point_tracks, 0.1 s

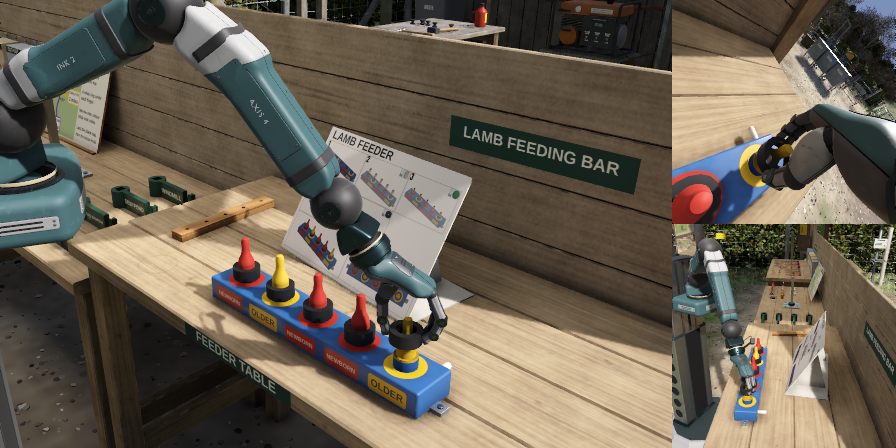R 112 166 1052, -1 91 41, 97 11 -22, 47, tips 15 13 124, 24 75 125, 7 76 125. Base. Camera 698, 1 -91 -41
0: (411.2, 261.2, 1.003)
1: (385.7, 326.6, 1.060)
2: (428.3, 332.9, 1.045)
3: (0.015, 0.013, 0.124)
4: (0.024, 0.075, 0.125)
5: (0.007, 0.076, 0.125)
base: (0.000, 0.000, 0.000)

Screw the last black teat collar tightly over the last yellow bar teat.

0: (412.2, 262.3, 1.003)
1: (391.3, 328.2, 1.059)
2: (424.5, 333.1, 1.047)
3: (0.016, 0.027, 0.123)
4: (0.024, 0.068, 0.124)
5: (0.007, 0.069, 0.123)
